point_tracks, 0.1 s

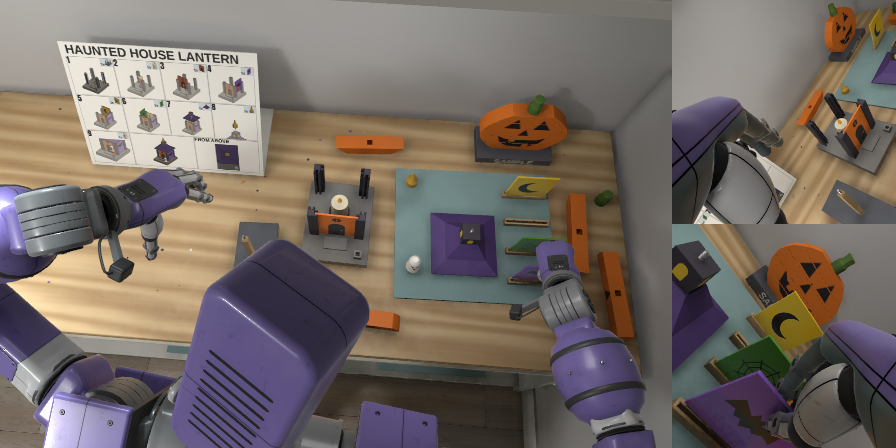R 428 91 1063, 35 27 90, 0 -96 29, 0, tips 16 41 124, 22 56 124, 4 55 122, -10 40 66. L -236 -1 792, 0 37 93, -59 75 -30, 96, tips 15 12 123, 21 -106 124, 4 -106 125, -13 -107 122. Base. Camera 1146, 0 -37 -93
0: (548.4, 255.6, 0.955)
1: (548.5, 273.3, 1.060)
2: (547.4, 263.5, 1.066)
3: (0.016, 0.041, 0.124)
4: (0.022, 0.056, 0.124)
5: (0.004, 0.055, 0.122)
6: (-0.010, 0.040, 0.066)
10: (151.7, 187.6, 0.681)
11: (150.2, 251.9, 0.775)
12: (203.2, 194.2, 0.810)
13: (0.015, 0.012, 0.123)
14: (0.021, -0.106, 0.124)
15: (0.004, -0.106, 0.125)
16: (-0.013, -0.107, 0.122)
base: (0.000, 0.000, 0.000)

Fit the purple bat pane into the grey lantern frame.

0: (551.3, 253.9, 0.942)
1: (551.1, 271.9, 1.047)
2: (549.9, 262.0, 1.053)
3: (0.017, 0.051, 0.120)
4: (0.021, 0.051, 0.122)
5: (0.004, 0.051, 0.120)
10: (151.6, 187.7, 0.681)
11: (150.2, 251.9, 0.775)
12: (203.1, 194.2, 0.810)
